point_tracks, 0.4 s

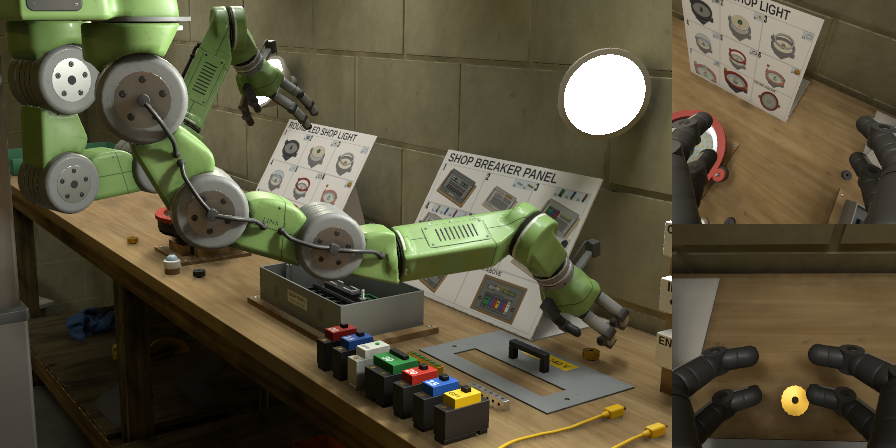R 423 173 1507, 57 63 53, 55 18 -81, 37, tips 18 -26 131, 18 26 131, -18 26 131, -18 -27 131. L -115 -225 1938, 35 57 74, 86 11 -49, 123, tips 18 70 147, 18 -70 147, -18 -70 147, -18 70 147. Base. Camera 544, 0 -98 -22
0: (564.3, 286.0, 1.444)
1: (583.4, 325.2, 1.530)
2: (610.8, 334.9, 1.484)
3: (0.018, -0.026, 0.131)
4: (0.018, 0.026, 0.131)
5: (-0.018, 0.026, 0.131)
6: (-0.018, -0.027, 0.131)
10: (255.8, 75.1, 1.849)
11: (309.2, 116.4, 1.903)
12: (251.5, 113.0, 1.973)
13: (0.018, 0.070, 0.147)
14: (0.018, -0.070, 0.147)
15: (-0.018, -0.070, 0.147)
16: (-0.018, 0.070, 0.147)
base: (0.000, 0.000, 0.000)

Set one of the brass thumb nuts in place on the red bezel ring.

0: (566.6, 301.5, 1.439)
1: (585.6, 339.9, 1.525)
2: (613.2, 350.1, 1.479)
4: (0.018, 0.026, 0.130)
5: (-0.018, 0.026, 0.130)
6: (-0.018, -0.027, 0.130)
10: (255.9, 75.1, 1.849)
11: (309.3, 116.4, 1.903)
12: (251.6, 113.0, 1.973)
14: (0.018, -0.070, 0.146)
15: (-0.018, -0.071, 0.147)
16: (-0.018, 0.071, 0.147)
